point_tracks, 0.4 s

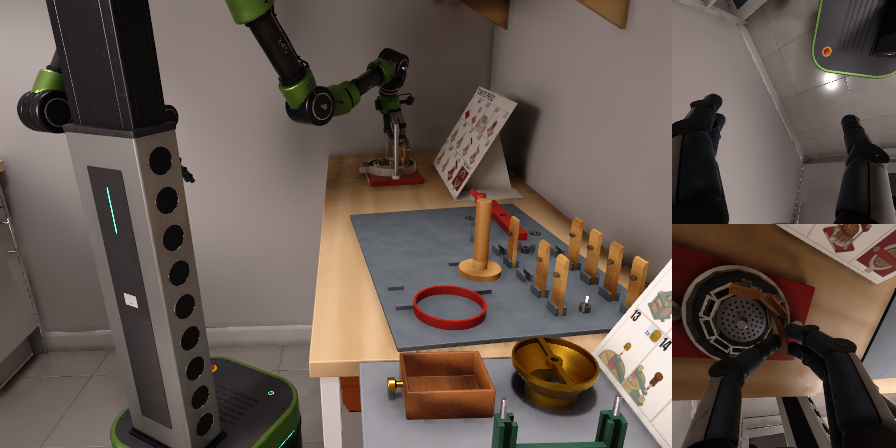R 190 -267 1600, 20 97 11, 35 4 -94, 3, tips 0 -11 145, 12 9 147, -12 9 147. L -519 -106 1604, 19 79 58, -48 59 -65, 126, tips 0 75 145, 12 -74 147, -12 -74 147. Base. Camera 1339, -4 -93 -36
0: (387.7, 101.1, 1.586)
1: (393.1, 139.3, 1.611)
2: (396.5, 138.5, 1.589)
3: (0.000, -0.011, 0.145)
4: (0.012, 0.009, 0.147)
5: (-0.012, 0.009, 0.147)
10: (157.6, 157.0, 1.535)
11: (156.1, 202.6, 1.557)
12: (187.7, 177.6, 1.652)
13: (0.000, 0.075, 0.145)
14: (0.012, -0.074, 0.147)
15: (-0.012, -0.074, 0.147)
base: (0.000, 0.000, 0.000)

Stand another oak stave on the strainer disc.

0: (392.2, 104.5, 1.589)
1: (396.1, 142.8, 1.610)
2: (399.0, 142.1, 1.591)
3: (0.000, -0.002, 0.141)
4: (0.012, 0.000, 0.142)
5: (-0.012, 0.000, 0.143)
10: (157.8, 157.0, 1.535)
11: (156.3, 202.6, 1.557)
12: (187.9, 177.6, 1.652)
